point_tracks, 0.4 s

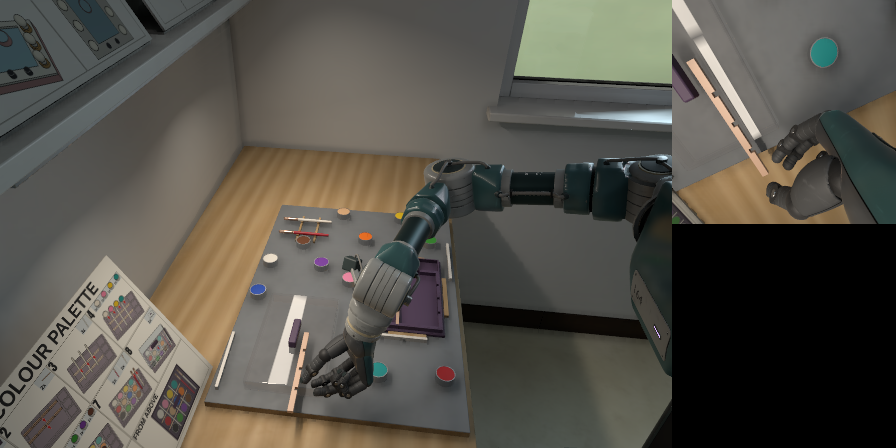R -37 264 849, -80 59 10, 51 59 62, 20, tips 15 29 124, 24 64 126, 6 64 126, -10 40 66, -21 39 60. Base. Camera 798, 1 -82 -57
0: (370.5, 339.5, 0.837)
1: (306.4, 375.6, 0.836)
2: (319.3, 385.1, 0.861)
3: (0.015, 0.029, 0.124)
4: (0.024, 0.064, 0.126)
5: (0.006, 0.064, 0.126)
6: (-0.010, 0.040, 0.066)
7: (-0.021, 0.039, 0.060)
base: (0.000, 0.000, 0.000)

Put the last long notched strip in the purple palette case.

0: (378.4, 362.2, 0.825)
1: (308.2, 379.1, 0.844)
2: (319.7, 392.2, 0.864)
5: (0.006, 0.065, 0.126)
